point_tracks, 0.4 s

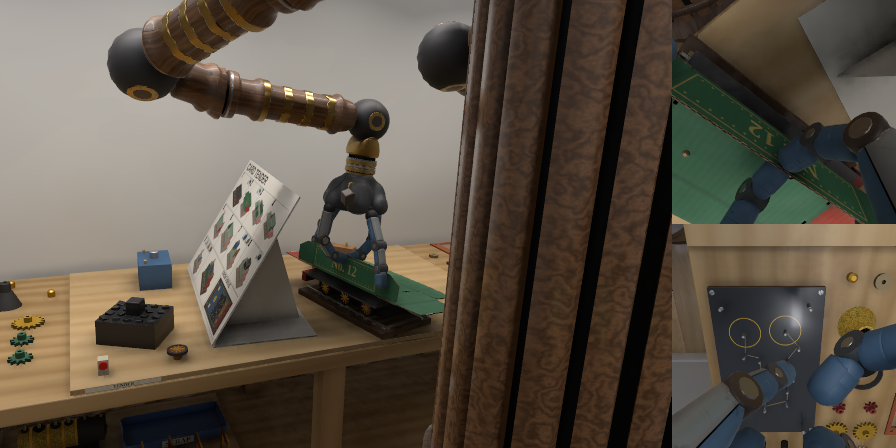R 443 -31 1323, -5 97 25, 36 -22 91, 15, tips 0 0 179, 34 0 132, 0 34 132, -34 0 132. L 18 78 1144, -15 98 16, -82 -3 -58, 0, tips 0 8 161, 116 1 177, 0 -8 162, -116 0 177. Base. Camera 479, 5 -97 -25
0: (535.6, 157.5, 1.293)
1: (527.9, 211.1, 1.308)
2: (528.6, 208.1, 1.339)
3: (0.000, 0.000, 0.179)
4: (0.034, 0.000, 0.132)
5: (0.000, 0.034, 0.132)
6: (-0.034, 0.000, 0.132)
10: (353.6, 203.0, 1.125)
11: (340.0, 262.4, 1.139)
12: (348.1, 262.3, 1.150)
13: (0.000, 0.008, 0.161)
14: (0.116, 0.001, 0.177)
15: (0.000, -0.008, 0.162)
16: (-0.116, 0.000, 0.177)
base: (0.000, 0.000, 0.000)

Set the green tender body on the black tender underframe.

0: (535.6, 157.5, 1.293)
1: (527.8, 211.1, 1.307)
2: (528.6, 208.1, 1.339)
4: (0.035, 0.000, 0.132)
5: (0.000, 0.034, 0.133)
10: (353.9, 204.4, 1.126)
11: (340.2, 263.7, 1.139)
12: (348.5, 263.6, 1.151)
13: (0.000, 0.001, 0.155)
14: (0.116, 0.000, 0.177)
15: (0.000, 0.004, 0.152)
16: (-0.115, 0.000, 0.177)
